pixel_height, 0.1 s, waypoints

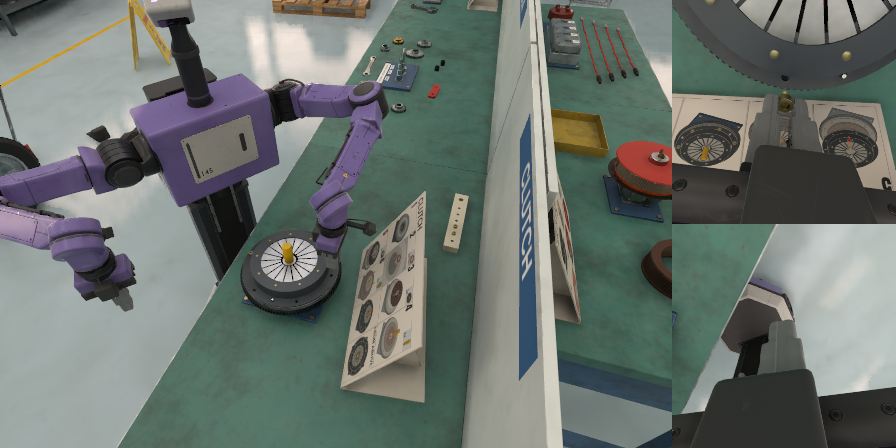R -469 716 456, 0 100 1, -91 1 -41, 0. L -25 787 615, 0 100 0, 30 0 95, 12. Base. Camera 927, -2 73 69, 100 2 0

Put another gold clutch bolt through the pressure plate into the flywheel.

R125301211 L333264125500500500488 B500500500
